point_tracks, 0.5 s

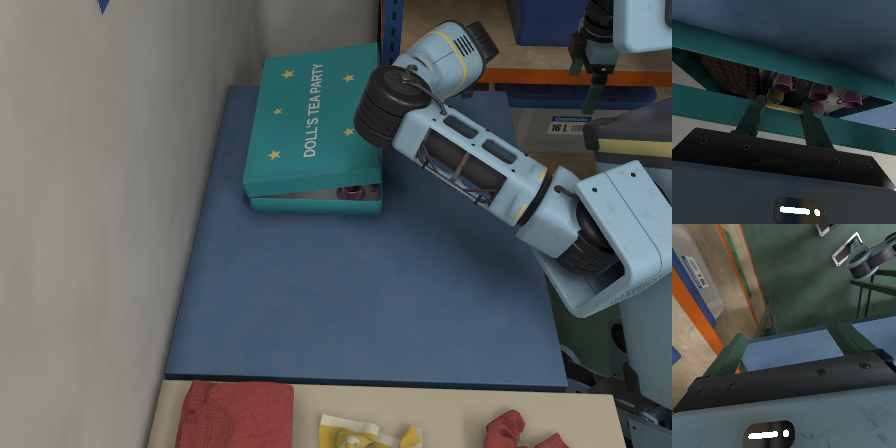R 475 -263 1306, 0 66 75, -3 75 -66, 110. L 102 -223 1330, -69 45 56, -4 75 -65, 50. Base. Camera 948, 0 -66 -75
0: (599.1, 33.1, 1.216)
1: (574.0, 67.1, 1.349)
2: (588.2, 108.6, 1.263)
10: (434.3, 74.8, 1.263)
11: (387.2, 121.5, 1.307)
12: (386.7, 98.5, 1.353)
base: (0.000, 0.000, 0.000)

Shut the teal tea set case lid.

0: (599.3, 32.9, 1.216)
1: (574.0, 66.9, 1.349)
2: (588.2, 108.5, 1.263)
10: (435.6, 83.2, 1.278)
11: (388.9, 128.3, 1.323)
12: (388.1, 107.2, 1.366)
